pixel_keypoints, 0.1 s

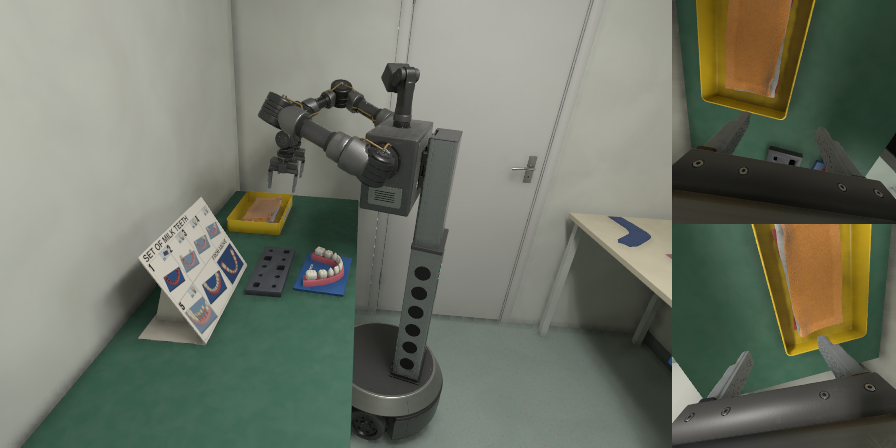R -214 -237 1847, -16 89 43, -98 -18 -1, 90. L -228 -155 1670, -16 89 43, 98 18 0, 90. Base. Camera 1588, 6 -90 -43

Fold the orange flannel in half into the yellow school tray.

R460380489472421489446415490 L452398483465443483436437485 B500500500
